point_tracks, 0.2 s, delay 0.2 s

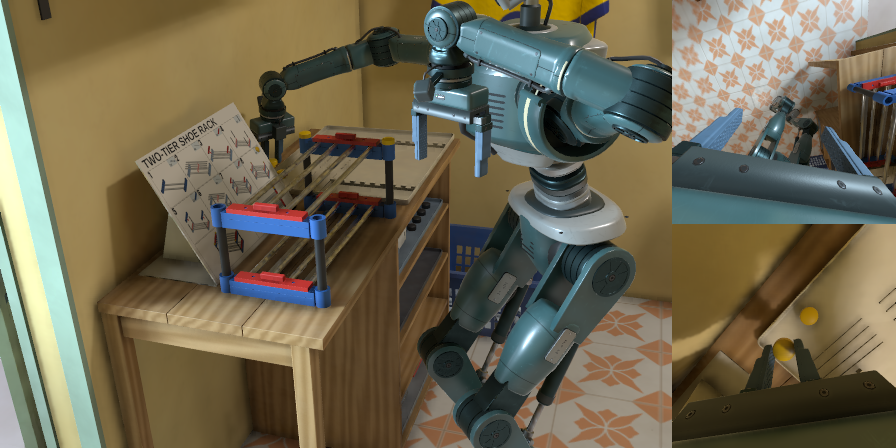R -170 -171 2073, -5 84 54, 81 -28 52, 28. L 179 -101 1227, 6 90 42, -68 -27 68, 110. Base. Camera 784, -5 -91 -42
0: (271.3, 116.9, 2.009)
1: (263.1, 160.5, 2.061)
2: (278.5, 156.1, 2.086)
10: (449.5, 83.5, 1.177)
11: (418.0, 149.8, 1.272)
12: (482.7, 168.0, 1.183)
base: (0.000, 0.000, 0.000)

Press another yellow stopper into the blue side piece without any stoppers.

0: (270.1, 97.0, 1.976)
1: (263.1, 141.4, 2.030)
2: (276.2, 137.9, 2.051)
10: (449.6, 83.5, 1.177)
11: (418.1, 149.8, 1.272)
12: (482.8, 167.9, 1.183)
